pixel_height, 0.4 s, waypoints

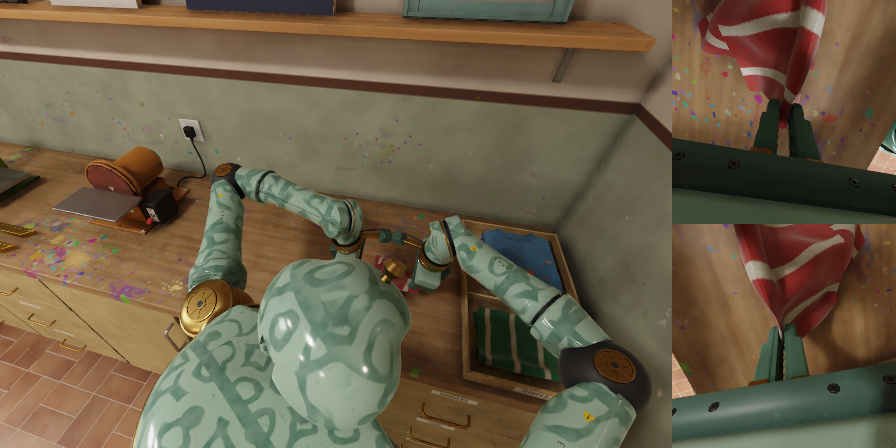R 186 635 466, -13 97 21, 29 -17 94, 4. L 48 634 500, 20 97 10, -24 15 -96, 12. Base. Camera 738, -1 68 73, 100 1 0

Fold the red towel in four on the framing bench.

R412302065491498503502 L355291066491502502495 B500500500
